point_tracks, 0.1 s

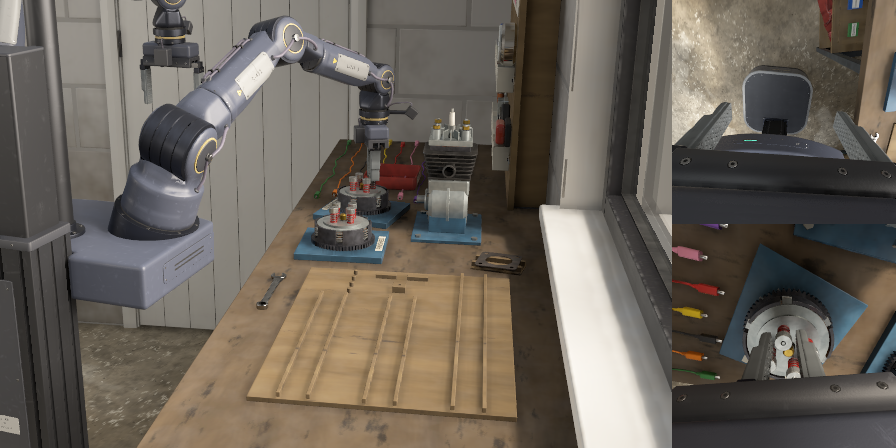R 86 -116 2182, 0 95 31, 16 31 -94, 25. L -348 -266 2014, 0 95 31, 94 11 -31, 110. Base. Camera 668, 0 -95 -31
0: (373.1, 121.9, 2.144)
1: (370.3, 170.3, 2.203)
2: (374.1, 175.3, 2.161)
10: (169.4, 42.0, 1.977)
11: (199.5, 100.7, 1.993)
12: (145.5, 96.7, 2.034)
base: (0.000, 0.000, 0.000)

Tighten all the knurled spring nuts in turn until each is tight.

0: (373.0, 122.8, 2.146)
1: (370.3, 171.1, 2.204)
2: (374.0, 176.2, 2.163)
10: (169.3, 42.0, 1.976)
11: (199.4, 100.6, 1.993)
12: (145.4, 96.7, 2.034)
